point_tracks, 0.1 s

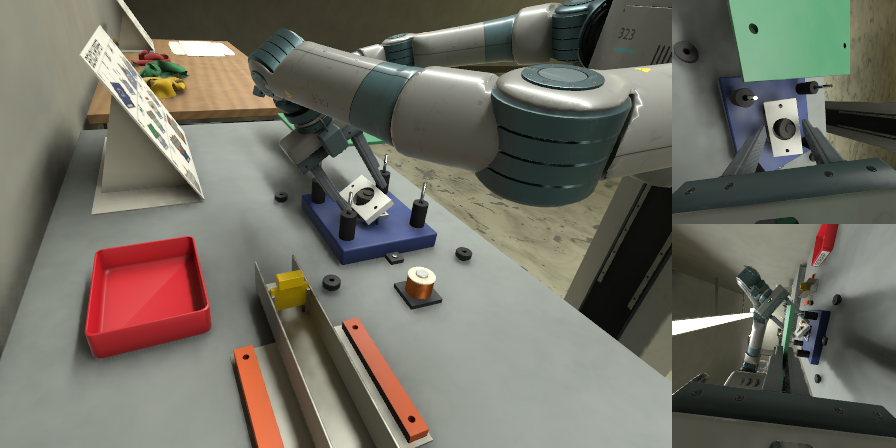R -40 -236 864, 39 50 -77, -7 85 52, 6. L 46 -52 690, 45 61 65, 79 -62 3, 67. Base. Camera 1175, 7 -86 -51
0: (299.1, 101.8, 0.957)
1: (317.0, 110.0, 0.857)
2: (316.5, 121.7, 0.871)
10: (329.6, 143.1, 0.612)
11: (380.2, 178.4, 0.692)
12: (341.7, 208.7, 0.689)
base: (0.000, 0.000, 0.000)

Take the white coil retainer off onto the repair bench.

0: (299.2, 102.0, 0.957)
1: (317.0, 110.5, 0.858)
2: (316.7, 119.8, 0.868)
10: (330.0, 143.2, 0.612)
11: (375.5, 182.5, 0.691)
12: (347.2, 204.8, 0.689)
